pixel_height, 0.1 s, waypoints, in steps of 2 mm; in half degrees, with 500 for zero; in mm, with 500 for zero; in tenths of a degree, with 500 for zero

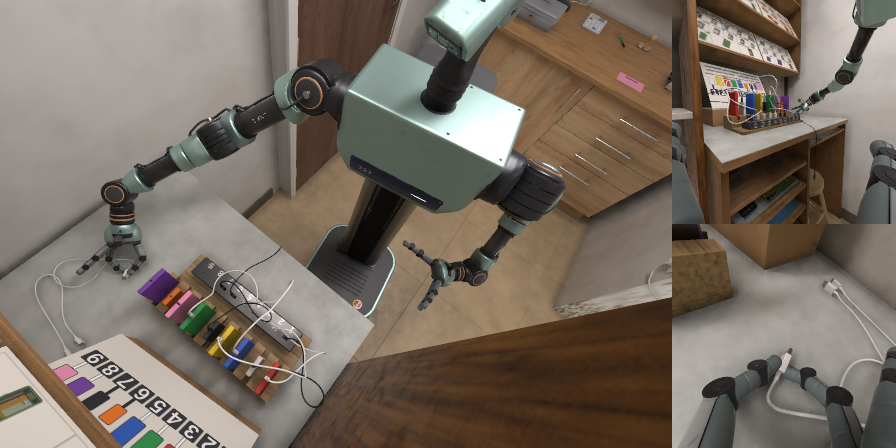R -502 968 275, -3 66 -75, -93 -29 -21, 48, tips 0 -11 144, 12 104 128, -12 5 143. L 337 901 279, -97 -20 -11, -12 5 99, 126, tips 0 96 132, 12 -103 128, -12 -103 128. Base. Camera 1848, 11 90 43, 99 -12 0

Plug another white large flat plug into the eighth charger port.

R125270440500500500486t500513494i500500500m500487494 L410272473t500500500i500500500m500500500 B501501500
